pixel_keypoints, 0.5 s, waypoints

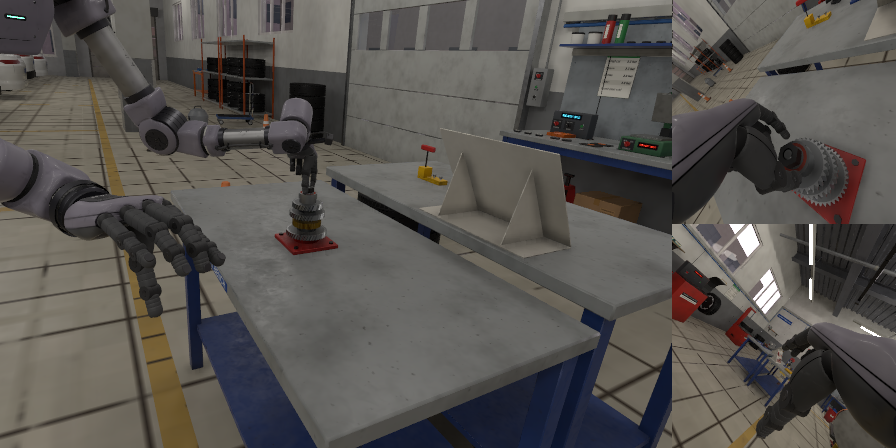R -165 63 453, 54 83 -13, 67 -51 -54, 96, tips 15 -12 123, 26 105 124, 5 106 125, -16 106 122, -40 102 103. L -78 -105 1195, -6 94 34, -11 33 -94, 31, tips 15 -15 124, 23 -78 126, 5 -44 74, -11 -40 66, -27 -37 60. Base. Camera 484, 7 -94 -34

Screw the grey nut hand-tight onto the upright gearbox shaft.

R288448500318622501370550501 L472379500469446504471440498t500497500i500504500m500500500r500500500l500500499 B500500500
